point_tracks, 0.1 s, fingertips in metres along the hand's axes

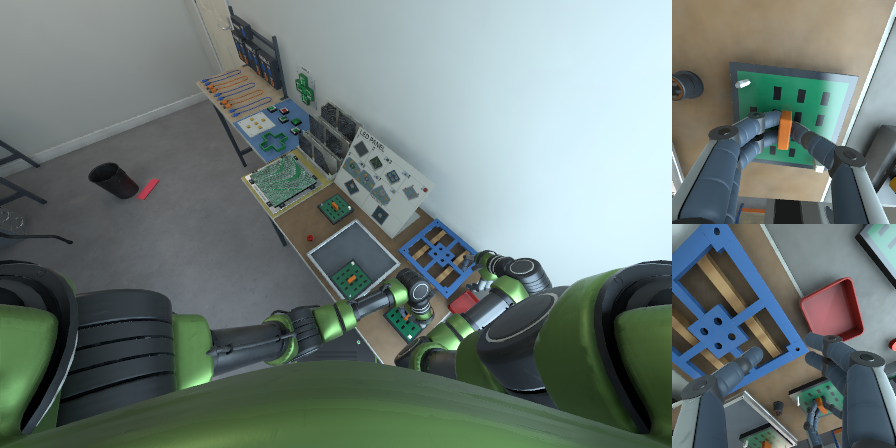R 468 185 790, 0 50 87, 19 85 -49, 46, tips 0 -32 145, 12 31 147, -12 31 147. L 265 333 814, 0 50 87, 64 67 -38, 5, tips 0 12 144, 12 -10 146, -12 -10 146. Base. Head 0 60. Camera 1756, 0 -50 -87
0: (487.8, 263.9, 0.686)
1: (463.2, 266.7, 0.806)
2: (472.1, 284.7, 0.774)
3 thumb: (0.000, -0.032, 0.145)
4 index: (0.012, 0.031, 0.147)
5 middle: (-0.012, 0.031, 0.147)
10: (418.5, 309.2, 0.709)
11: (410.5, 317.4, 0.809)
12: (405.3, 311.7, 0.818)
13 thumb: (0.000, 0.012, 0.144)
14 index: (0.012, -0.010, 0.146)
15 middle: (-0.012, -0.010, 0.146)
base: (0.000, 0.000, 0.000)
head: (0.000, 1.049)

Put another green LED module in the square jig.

0: (487.8, 264.0, 0.686)
1: (463.2, 266.7, 0.806)
2: (472.1, 284.7, 0.774)
4 index: (0.012, 0.031, 0.146)
5 middle: (-0.012, 0.031, 0.146)
10: (421.5, 306.4, 0.683)
11: (412.3, 314.7, 0.784)
12: (408.0, 310.0, 0.791)
13 thumb: (0.000, -0.021, 0.122)
14 index: (0.012, 0.018, 0.130)
15 middle: (-0.012, 0.017, 0.130)
head: (-0.001, 1.049)
